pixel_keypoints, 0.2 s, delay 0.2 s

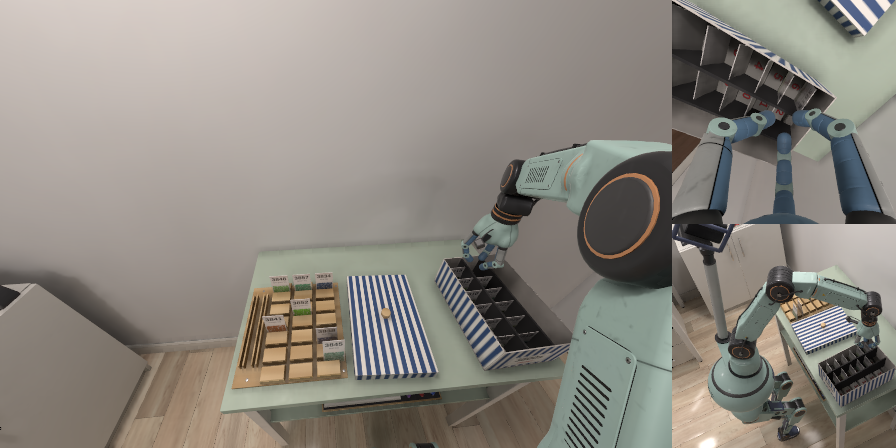R 401 101 628, 0 77 63, -11 -63 77, 24, tips 0 -20 146, 17 10 147, -17 10 146. Base. Camera 622, 0 -77 -64

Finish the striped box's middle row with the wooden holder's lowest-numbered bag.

R613499499604559494595538505i500500500m500500500 B500500500
